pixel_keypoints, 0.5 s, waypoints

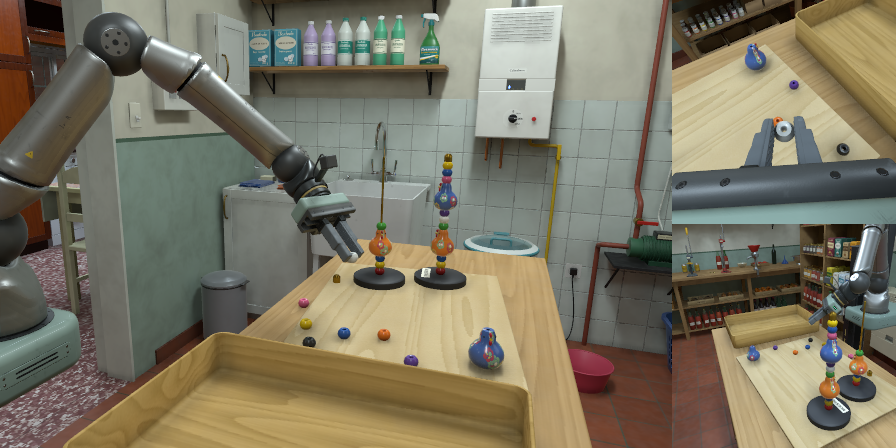R 27 51 878, 52 76 -39, -72 14 -68, 21. Camera 406, 2 -97 -22

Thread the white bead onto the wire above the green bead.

R490398564532461578527463592
